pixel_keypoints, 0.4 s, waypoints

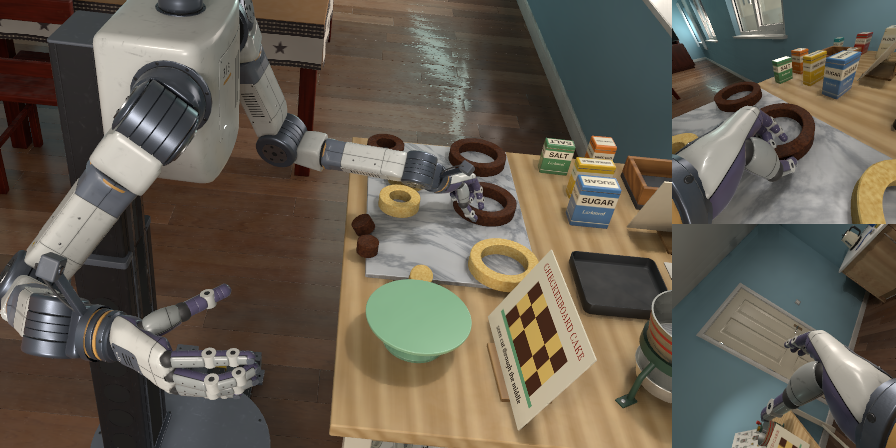R -116 114 833, 94 -28 21, 34 57 -75, 96, tips 15 -12 123, 21 106 124, 4 106 125, -13 107 122, -28 104 102. L 332 -32 1747, 46 78 42, -47 62 -63, 16, tips 15 -25 124, 15 -69 125, 6 -43 74, -10 -40 66, -21 -39 60. Base. Camera 1874, 8 -80 -60

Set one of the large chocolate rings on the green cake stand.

R291700500 L618420502636486503640476500t500499500i500506500m500500500l500500500 B500500500
